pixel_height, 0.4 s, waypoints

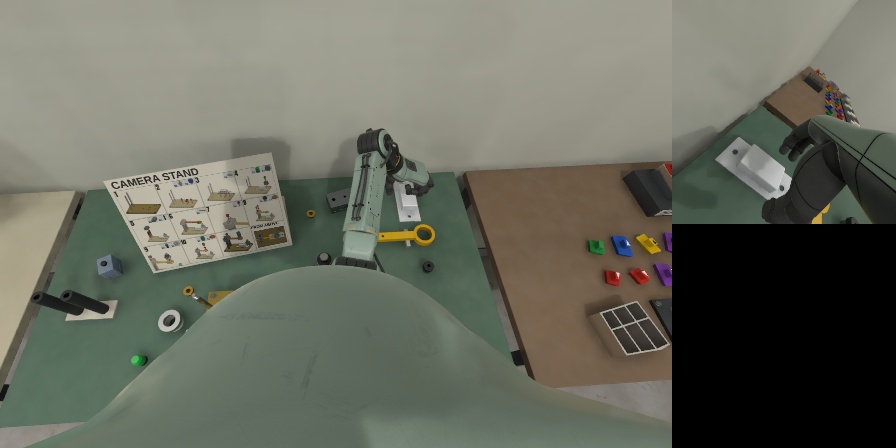R 214 790 563, 0 100 0, 100 0 10, 73, tips 20 10 149, 31 102 150, 8 102 150, -13 49 80. Base. Camera 882, 0 87 49, 100 0 0

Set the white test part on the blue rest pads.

R411188077499505500499t500500500i500500500m500500500r500500499 B500500500
